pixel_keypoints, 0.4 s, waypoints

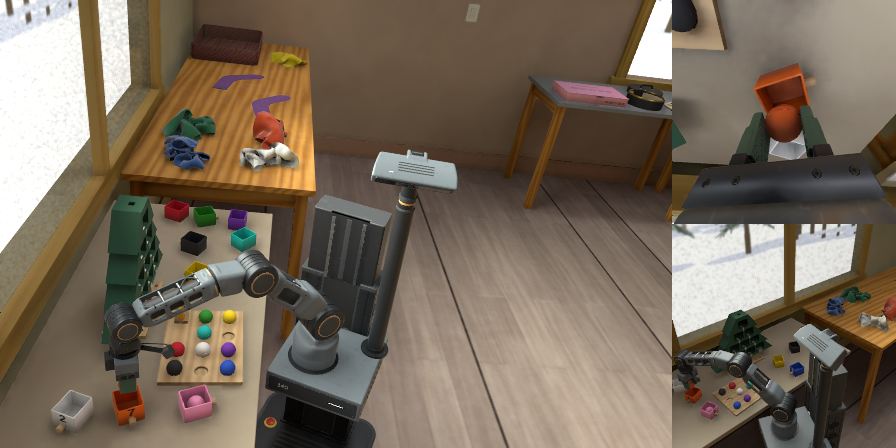R -519 389 1463, -13 85 51, 35 52 -78, 40. Base. Camera 1261, 13 -85 -51

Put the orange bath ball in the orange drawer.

R290686506291728504293751508 B500500500
